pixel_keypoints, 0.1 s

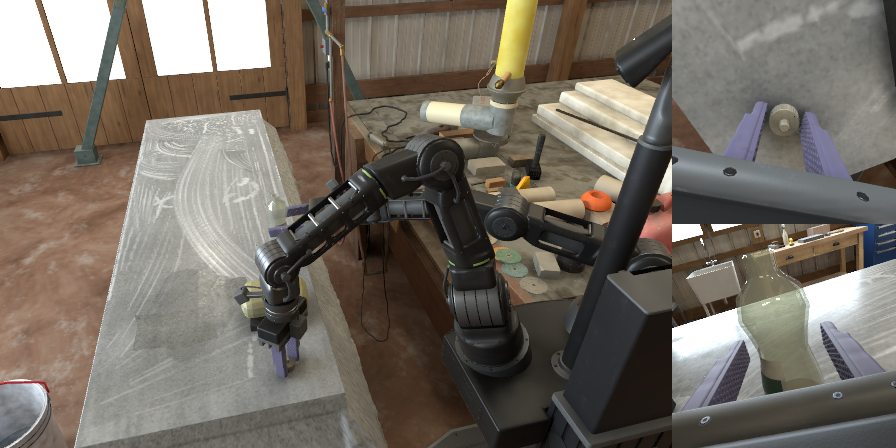R -162 -3 1315, -98 16 10, -1 -56 83, 76. L -100 287 1022, 2 83 56, 43 -51 74, 37. Camera 1052, -1 -83 -56

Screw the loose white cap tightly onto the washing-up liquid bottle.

R482487501437510503440484498 L447642500457692497445717503
